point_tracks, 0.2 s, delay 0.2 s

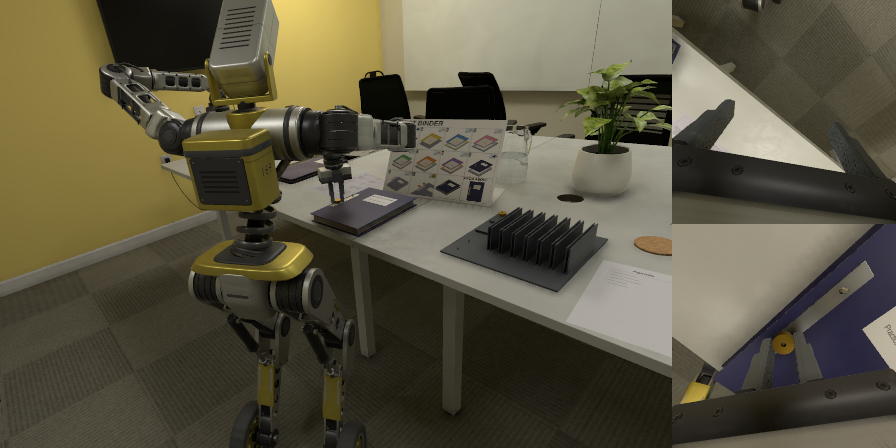R 5 -90 1432, 10 91 41, 96 -19 19, 24. L -379 -274 1390, 11 91 40, -94 -4 33, 110. Base. Camera 548, -10 -91 -40
0: (333.0, 166.2, 1.383)
1: (330.6, 199.2, 1.428)
2: (342.2, 197.1, 1.436)
10: (219.7, 110.3, 1.342)
11: (211.8, 145.7, 1.412)
12: (243.3, 144.7, 1.369)
base: (0.000, 0.000, 0.000)

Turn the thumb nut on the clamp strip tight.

0: (333.2, 166.4, 1.384)
1: (334.6, 197.9, 1.440)
2: (338.9, 198.8, 1.427)
